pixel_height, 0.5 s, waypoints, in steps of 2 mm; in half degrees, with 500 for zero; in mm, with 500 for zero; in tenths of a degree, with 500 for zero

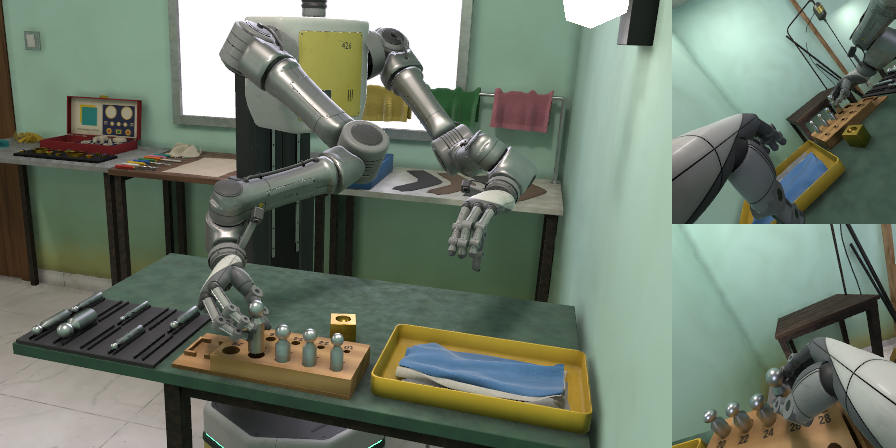R -113 438 937, 67 52 -53, -60 -5 -80, 18, tips 16 36 134, 25 70 135, 6 71 135, -11 47 60. L 243 376 1110, -25 87 -42, 44 49 75, 93, tips 10 4 133, 25 -106 136, 6 -106 136, -11 -107 132. Base. Camera 1303, 1 28 96, 100 -2 0

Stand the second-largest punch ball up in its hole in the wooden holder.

R256329428500500500485t498537482i497479492m500482492r500499500 L465255464500500500501t500500500m500500500r500500500 B500500500
